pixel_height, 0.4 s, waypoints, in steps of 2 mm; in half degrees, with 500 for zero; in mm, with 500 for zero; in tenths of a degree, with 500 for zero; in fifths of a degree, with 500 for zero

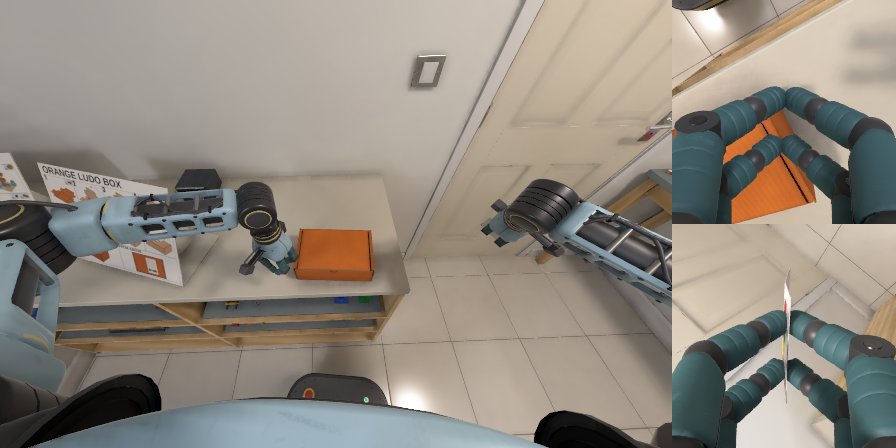R 413 445 335, 40 82 42, -72 56 -41, 0, tips 19 -4 131, 19 7 131, -19 6 130, -19 -5 130. L -145 520 276, 0 100 0, -90 0 44, 0, tips 18 7 130, 19 -6 131, -19 -8 130, -19 5 130. Base. Head 4 52. Camera 1446, 0 79 62, 100 0 0

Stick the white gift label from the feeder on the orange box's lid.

R429232495529450475500t500510495i500480489m500483490r500516491 L290237473500558500500t500498499i500503498m500503498r500496498 B500500500
